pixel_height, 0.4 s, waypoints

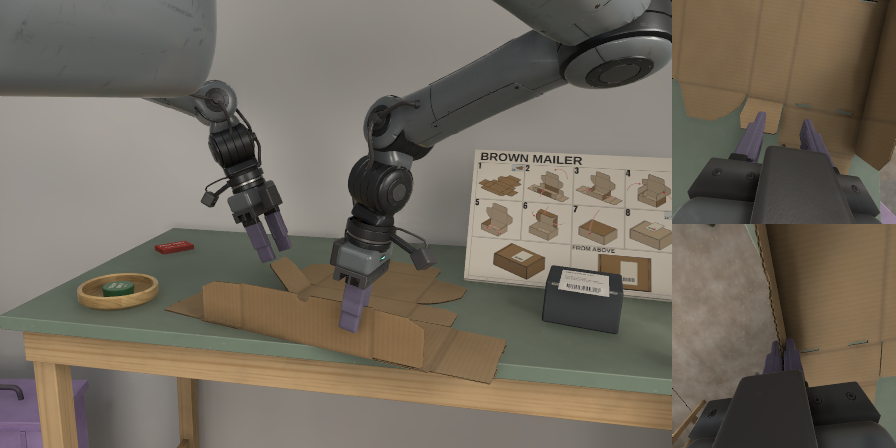R 30 319 748, -16 98 8, 42 -1 91, 7. L -108 281 985, 39 92 -7, -42 11 -90, 50. Base. Camera 376, 0 23 97, 100 -2 0

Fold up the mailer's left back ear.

R351320056499500500493 L259260053503499500450
